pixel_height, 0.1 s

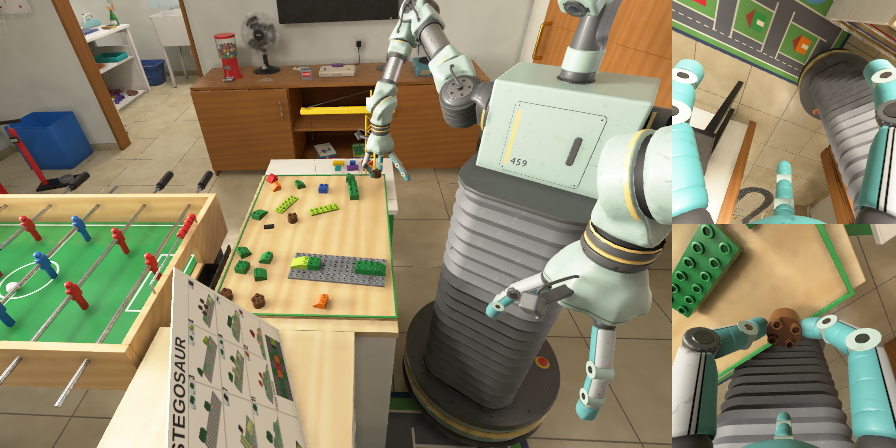R 121 641 1084, 0 100 0, 94 0 34, 92, tips 0 -24 147, 21 13 146, -98 56 127. L 262 403 257, 0 100 0, -78 0 62, 142, tips 0 82 147, 71 -41 147, -71 -41 147. Base. Camera 708, -3 62 78, 100 5 0

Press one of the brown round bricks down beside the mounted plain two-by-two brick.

R375173067500497500485t500506497i495493497m500500500 L560340305 B500500500
